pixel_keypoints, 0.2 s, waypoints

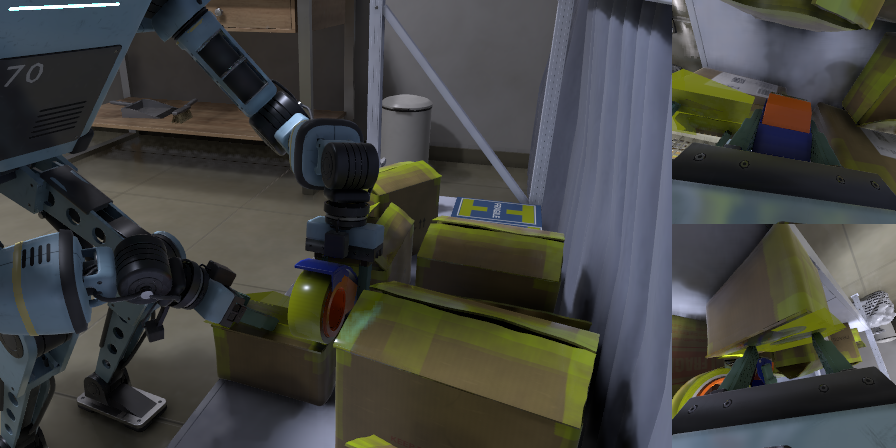R -129 138 887, 62 38 69, -62 -31 72, 75. L 8 115 880, -6 97 24, 93 14 -35, 58. Base. Camera 899, 0 -92 -40

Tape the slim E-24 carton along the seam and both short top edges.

R359601502433655503403616502 L508509500524625503484612499 B500500500
